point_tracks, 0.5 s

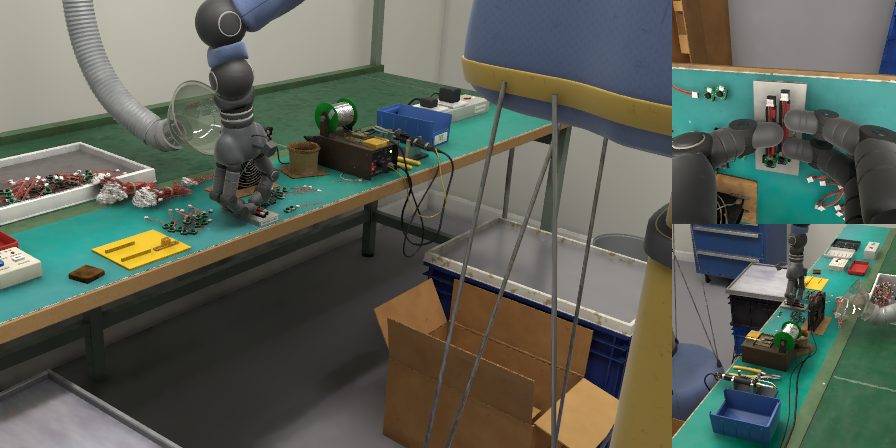R -166 -30 1531, 7 87 48, -66 40 -63, 0, tips 0 -12 158, 15 9 160, -15 10 160. Camera 574, 4 -93 -37
0: (241.0, 150.2, 1.474)
1: (252.6, 205.3, 1.538)
2: (245.0, 209.3, 1.525)
3: (0.000, -0.012, 0.158)
4: (0.015, 0.009, 0.160)
5: (-0.015, 0.010, 0.160)

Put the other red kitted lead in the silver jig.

0: (241.0, 150.3, 1.474)
1: (254.6, 204.3, 1.541)
2: (243.0, 210.4, 1.522)
3: (0.000, -0.017, 0.158)
4: (0.015, 0.017, 0.160)
5: (-0.015, 0.015, 0.160)
